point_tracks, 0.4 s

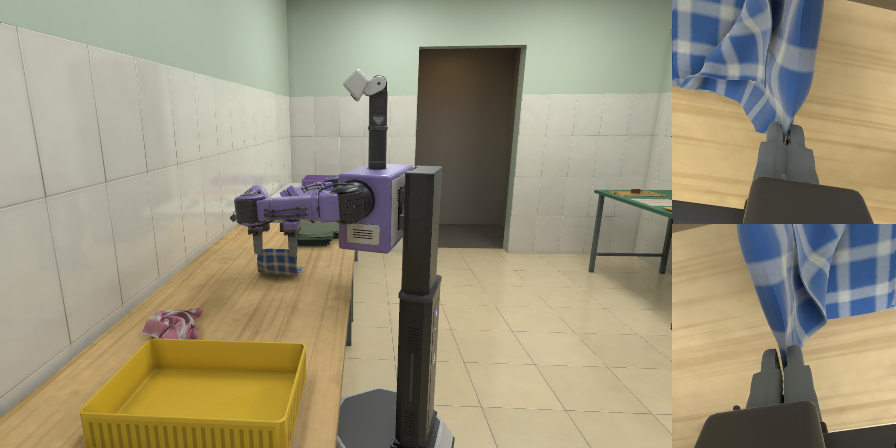R -166 104 1664, 1 97 23, 9 -23 97, 7. L -301 101 1675, 1 97 24, -8 24 -97, 4. Base. Camera 616, -1 -97 -24
0: (291.1, 219.6, 1.635)
1: (291.4, 250.9, 1.651)
2: (292.7, 248.9, 1.677)
10: (255.9, 218.9, 1.646)
11: (256.7, 249.9, 1.663)
12: (258.2, 248.1, 1.686)
base: (0.000, 0.000, 0.000)

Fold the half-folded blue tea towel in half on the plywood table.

0: (294.1, 199.4, 1.696)
1: (294.5, 229.7, 1.712)
2: (295.6, 228.2, 1.736)
10: (260.2, 198.7, 1.705)
11: (261.0, 228.7, 1.725)
12: (262.3, 227.4, 1.744)
